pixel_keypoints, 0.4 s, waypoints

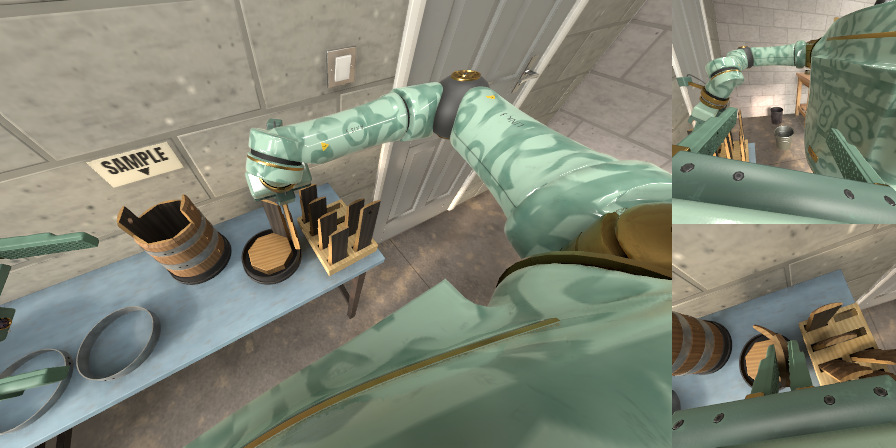R -126 -74 515, -21 10 97, 92 -31 23, 12. L -254 71 207, 97 -15 20, 23 88 -42, 110. Base. Head -30 53. Camera 626, 0 -60 -80

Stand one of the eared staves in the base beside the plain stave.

R442427497439453499449449496 L098662499 B500500500
